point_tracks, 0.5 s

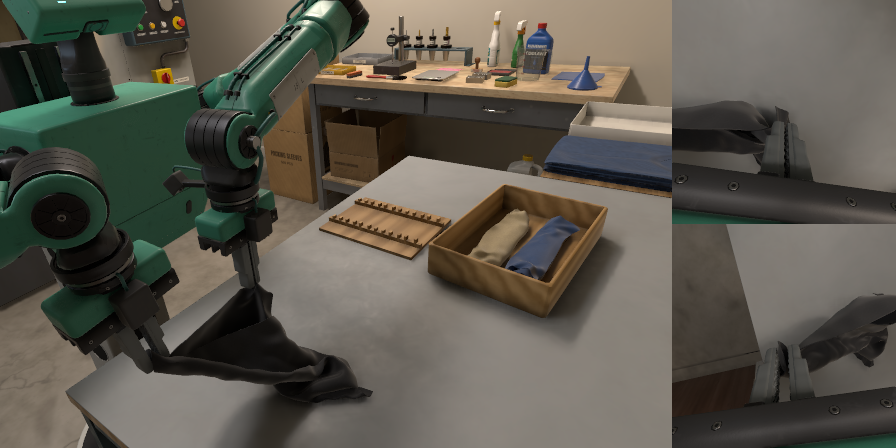R -208 147 490, 14 82 56, 56 -53 64, 10. L -127 78 639, 6 88 47, 49 -44 75, 2. Base. Camera 514, -6 -88 -48
0: (103.5, 273.4, 0.423)
1: (138.4, 363.5, 0.481)
2: (160.7, 344.2, 0.500)
10: (234.7, 202.3, 0.582)
11: (253.2, 272.1, 0.647)
12: (243.5, 280.1, 0.630)
base: (0.000, 0.000, 0.000)

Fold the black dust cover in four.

0: (123.6, 199.5, 0.448)
1: (147.5, 297.0, 0.499)
2: (166.4, 284.6, 0.517)
10: (246.8, 146.6, 0.591)
11: (263.8, 221.4, 0.655)
12: (254.4, 227.3, 0.640)
